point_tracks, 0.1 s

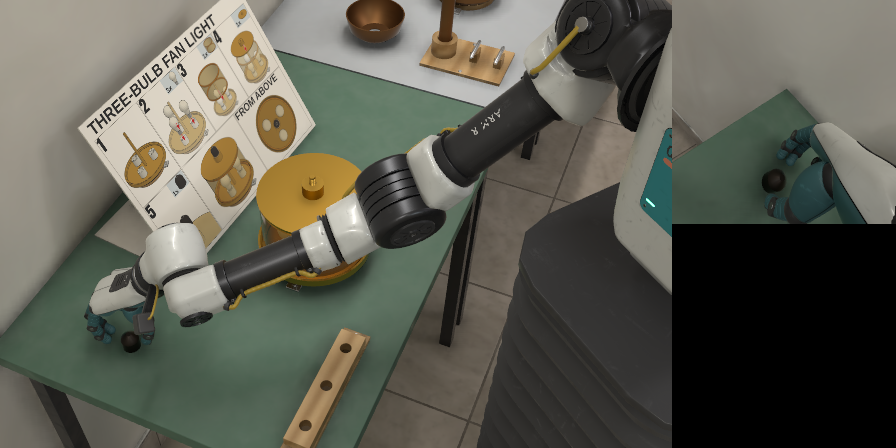R -317 168 1312, 1 66 75, -99 -12 12, 44, tips 15 17 124, 24 76 125, 6 76 125, -10 40 66, -21 39 60. Base. Camera 1115, -1 -66 -75
0: (109.3, 285.5, 1.222)
1: (145.9, 336.8, 1.308)
2: (105.4, 331.1, 1.316)
3: (0.015, 0.017, 0.124)
4: (0.024, 0.076, 0.125)
5: (0.006, 0.076, 0.125)
6: (-0.010, 0.040, 0.066)
7: (-0.021, 0.039, 0.060)
base: (0.000, 0.000, 0.000)

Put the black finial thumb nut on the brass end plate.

0: (111.0, 289.2, 1.228)
1: (147.2, 340.0, 1.314)
2: (106.7, 334.2, 1.321)
6: (-0.010, 0.040, 0.065)
